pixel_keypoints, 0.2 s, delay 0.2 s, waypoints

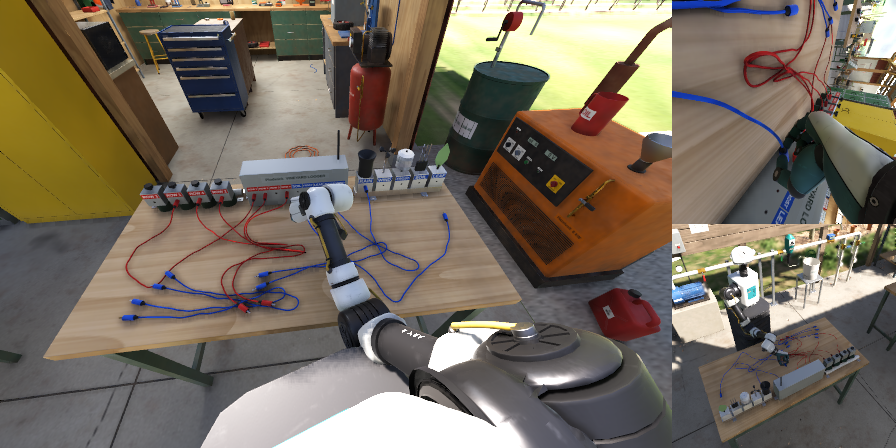R -105 -43 793, -6 -14 99, -94 35 -1, 3, tips 18 33 107, 18 58 109, 7 45 62, -10 43 56, -22 42 51. Base. Head -22 48. Camera 635, 0 -66 -75

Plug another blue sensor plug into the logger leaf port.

R473465583484460566481462570t502518490i504483489m500500500r500500500l500500500 B500499500
